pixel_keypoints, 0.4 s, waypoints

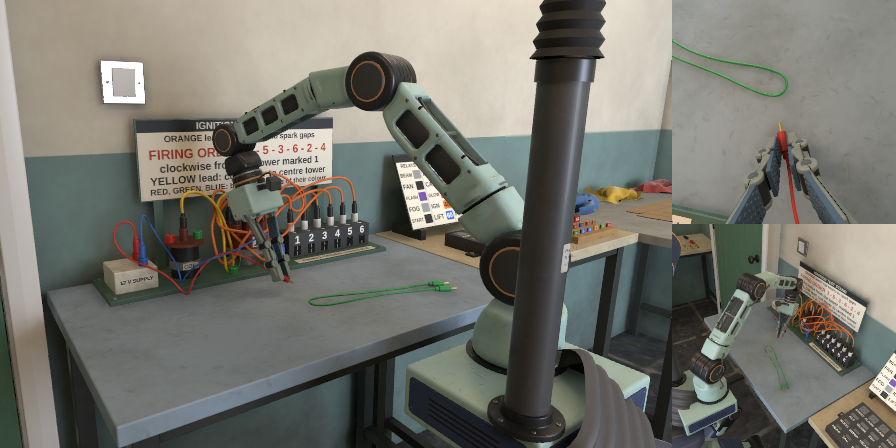R -115 94 1063, 32 95 3, -53 21 -82, 11. Base. Camera 387, 2 -97 -23

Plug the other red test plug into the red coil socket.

R394438443417518475408524488
